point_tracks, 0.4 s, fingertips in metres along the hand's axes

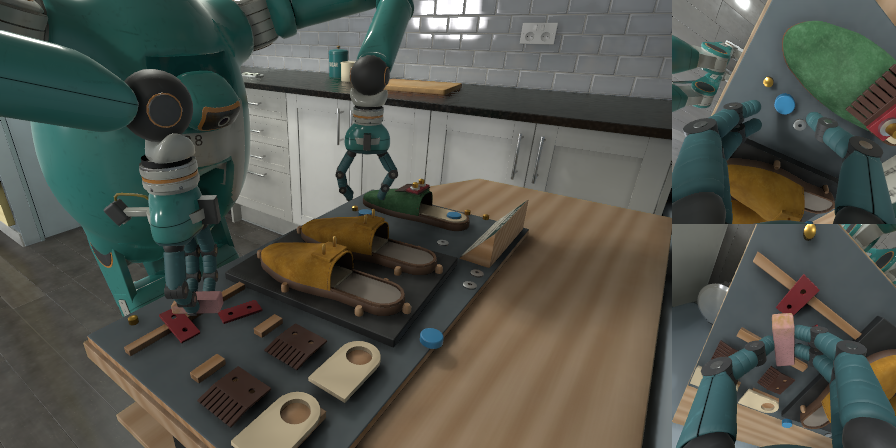R -178 91 538, 3 91 42, 0 -42 91, 16, tips 0 -17 144, 12 17 146, -12 17 146. L 62 -67 900, 0 90 43, 100 4 -7, 50, tips 0 34 145, 12 -33 146, -12 -33 146. Base. Camera 1192, 0 -90 -43
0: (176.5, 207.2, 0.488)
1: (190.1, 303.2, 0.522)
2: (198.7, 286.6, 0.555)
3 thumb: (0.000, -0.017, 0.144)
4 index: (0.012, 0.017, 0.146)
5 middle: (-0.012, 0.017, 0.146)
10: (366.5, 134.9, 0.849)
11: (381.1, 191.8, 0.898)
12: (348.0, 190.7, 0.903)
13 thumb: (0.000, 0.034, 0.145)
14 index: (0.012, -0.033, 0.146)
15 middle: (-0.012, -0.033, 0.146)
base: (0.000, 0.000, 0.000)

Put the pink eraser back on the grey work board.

0: (140.7, 249.6, 0.449)
1: (156.5, 345.0, 0.491)
2: (168.3, 333.3, 0.510)
3 thumb: (0.000, 0.004, 0.135)
4 index: (0.012, -0.002, 0.138)
5 middle: (-0.012, -0.002, 0.138)
10: (366.6, 135.1, 0.849)
11: (381.1, 191.9, 0.898)
12: (348.0, 190.8, 0.903)
